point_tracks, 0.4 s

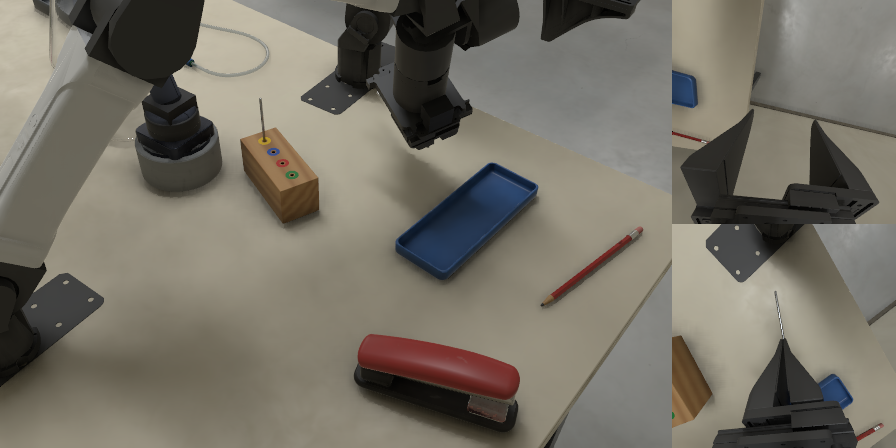R 76 -143 853, 4 41 91, 90 -40 14, 1. L 283 -259 875, 3 70 71, 60 -58 55, 75. Camera 555, 0 -72 -70
0: (400.6, 43.2, 0.744)
1: (388.7, 109.9, 0.851)
2: (404.3, 103.3, 0.854)
10: (581.1, -78.1, 0.790)
11: (574.7, 2.6, 0.901)
12: (543.3, 34.2, 0.849)

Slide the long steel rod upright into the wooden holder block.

0: (347.9, 43.8, 0.719)
1: (361.9, 115.0, 0.823)
2: (373.0, 103.3, 0.827)
10: (581.2, -78.1, 0.790)
11: (574.8, 2.6, 0.901)
12: (543.4, 34.3, 0.849)
